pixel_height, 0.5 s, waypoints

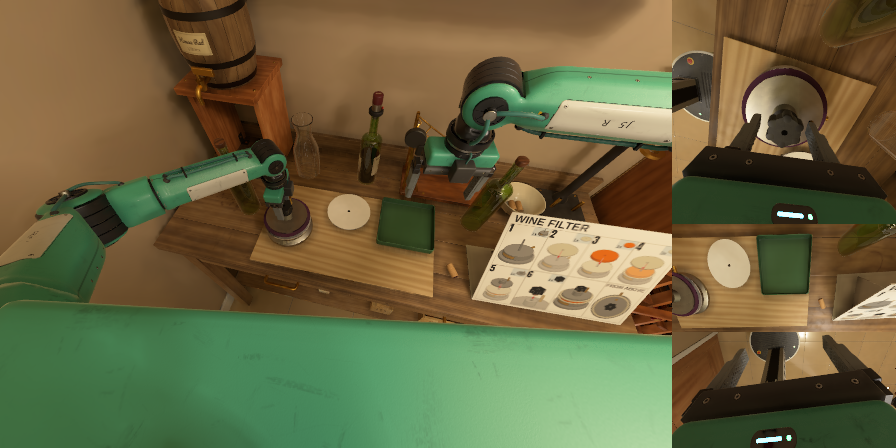R 211 413 333, 0 100 0, 100 0 -5, 110. L -168 665 475, 0 100 0, 10 0 99, 66. Base. Head 3 58. Camera 800, 0 85 53, 100 0 0

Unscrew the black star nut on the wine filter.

R438191387500500500500 L283206135500583500500 B500500500 E503498
